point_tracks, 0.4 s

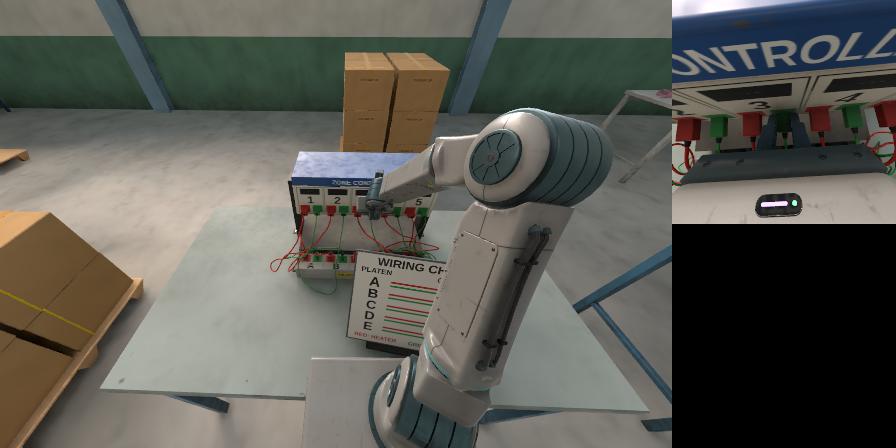R 124 -45 806, 2 15 99, 100 2 -2, 19. Base. Camera 768, 0 -71 -70
0: (374.6, 202.5, 0.687)
1: (364.0, 210.4, 0.806)
2: (374.8, 210.6, 0.805)
base: (0.000, 0.000, 0.000)

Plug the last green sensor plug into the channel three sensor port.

0: (374.7, 202.5, 0.687)
1: (362.6, 210.4, 0.806)
2: (376.2, 210.7, 0.805)
